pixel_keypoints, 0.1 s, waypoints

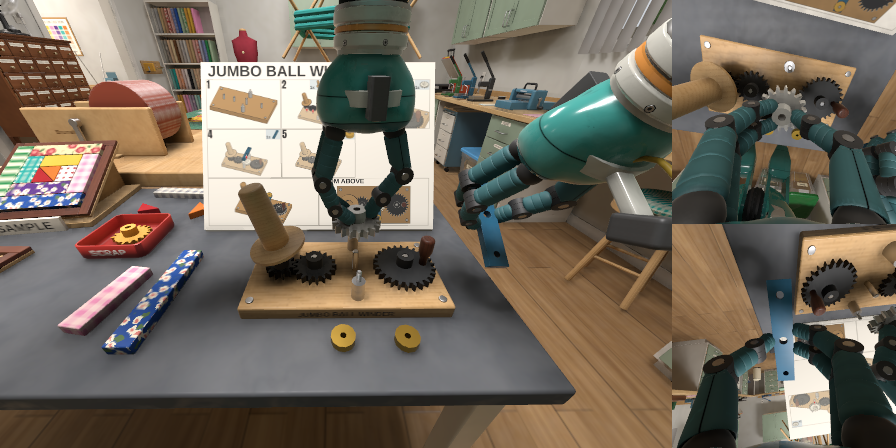R 173 -13 274, -9 40 91, -100 -6 -8, 17, tips 0 -18 146, 12 16 147, -12 16 146. L 27 -19 283, -1 84 55, 99 -7 12, 12, tips 0 15 145, 12 -15 146, -12 -14 146. Base. Head 0 32. Camera 251, 0 -85 -53

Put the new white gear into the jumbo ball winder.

R768364499660481497641480501t500513496i500488495m500492497 L528348567529502547513504553t500488495i500509497m500509497 B500500500 E503497
